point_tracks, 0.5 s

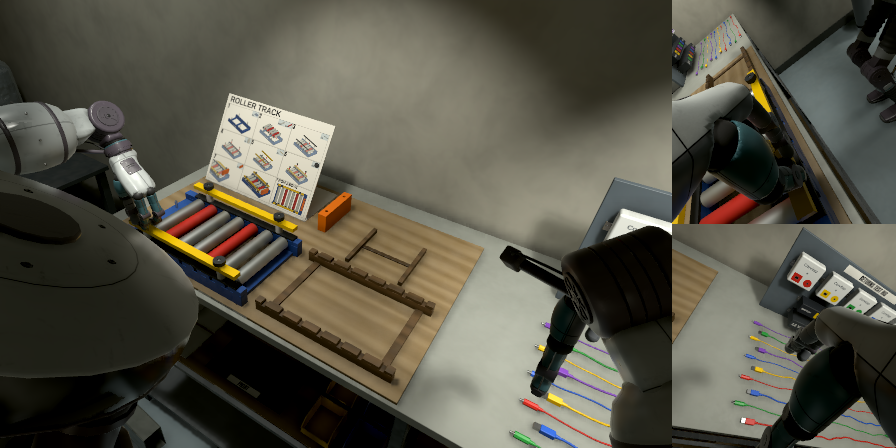R 314 177 596, -6 81 59, 72 -38 59, 119, tips 21 -14 152, 30 130 154, 6 130 155. L -493 -12 1105, -5 80 59, -80 -38 45, 13, tips 33 -41 152, 30 -76 155, 5 -73 153. Base. Camera 795, 6 -81 -59
0: (599.3, 288.8, 0.525)
1: (541.1, 381.3, 0.555)
2: (582.3, 325.2, 0.637)
3: (0.021, -0.014, 0.152)
4: (0.030, 0.130, 0.154)
5: (0.006, 0.130, 0.155)
10: (131.2, 177.6, 1.034)
11: (138.2, 215.9, 1.112)
12: (145.9, 220.8, 1.098)
13: (0.033, -0.041, 0.152)
14: (0.030, -0.076, 0.155)
15: (0.005, -0.073, 0.153)
base: (0.000, 0.000, 0.000)

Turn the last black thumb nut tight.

0: (599.7, 289.1, 0.524)
1: (541.2, 381.6, 0.554)
2: (582.5, 325.4, 0.636)
10: (131.9, 176.9, 1.036)
11: (140.9, 215.8, 1.113)
12: (142.8, 219.8, 1.099)
13: (0.025, -0.065, 0.143)
14: (0.029, -0.056, 0.148)
15: (0.006, -0.066, 0.150)
base: (0.000, 0.000, 0.001)
